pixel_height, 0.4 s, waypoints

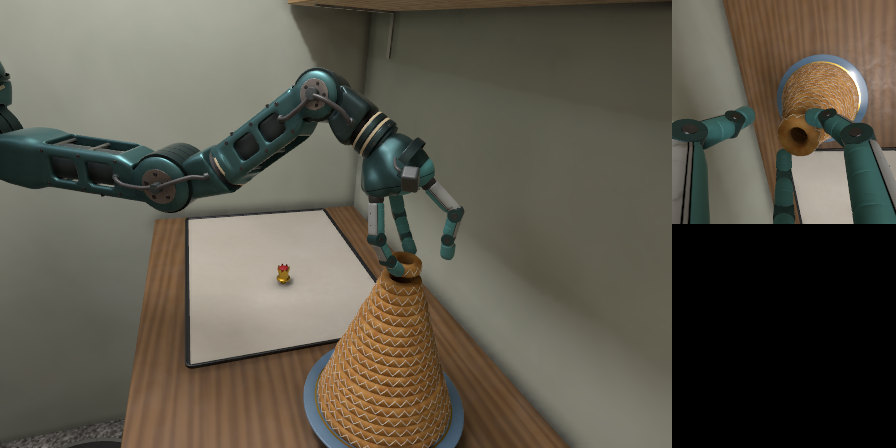R 127 267 485, 34 93 -16, -84 37 40, 58, tips 0 -43 153, 30 17 157, -30 17 157. Base. Camera 583, 3 43 90, 100 -7 0

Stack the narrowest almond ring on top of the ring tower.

R414254311500501499485t500500500i496497499m505497499 B500500500
